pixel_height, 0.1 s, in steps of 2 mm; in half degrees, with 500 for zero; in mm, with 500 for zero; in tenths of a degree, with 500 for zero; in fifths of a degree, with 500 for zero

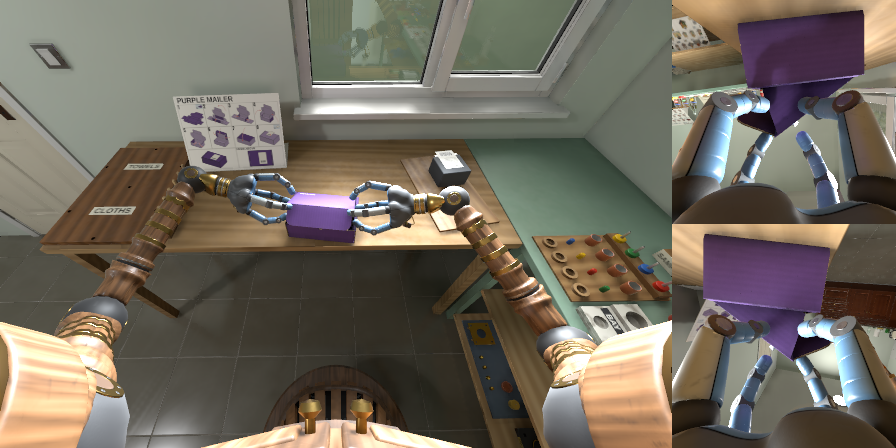R 66 602 526, -92 34 18, -36 -58 -73, 63, tips 0 -41 179, 40 0 178, 1 42 179, -40 0 179. L -162 602 553, 94 34 -3, -18 58 80, 62, tips 0 41 179, 41 0 179, 0 -41 179, -41 0 179. Base. Head 0 52. Camera 1557, 0 79 61, 100 0 0

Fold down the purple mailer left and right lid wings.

R355209478500500500498t500500499i500500500m500498500r499500500 L286202478500500500498i501501500m502502500r500500500 B500500500 E499500
